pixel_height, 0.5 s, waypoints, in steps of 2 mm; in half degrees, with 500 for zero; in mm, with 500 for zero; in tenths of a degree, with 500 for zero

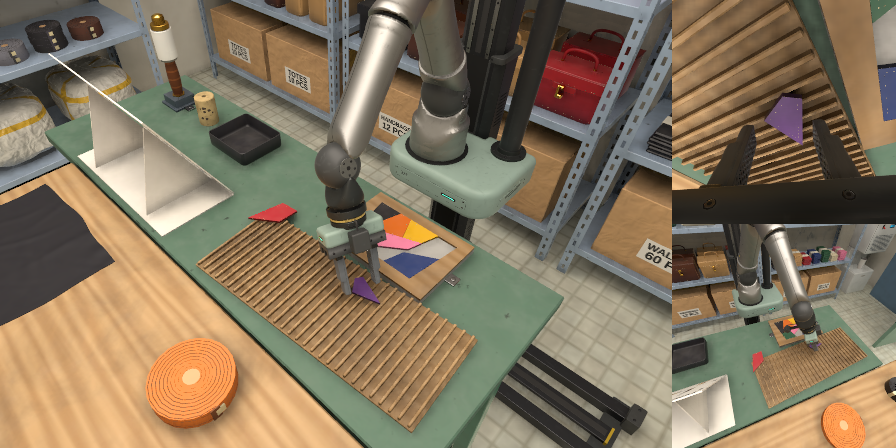R 34 681 543, 17 91 -38, 91 0 42, 49. Base. Camera 1481, -1 70 71, 100 2 0

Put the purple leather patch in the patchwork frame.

R361285395500500500500 B500500500
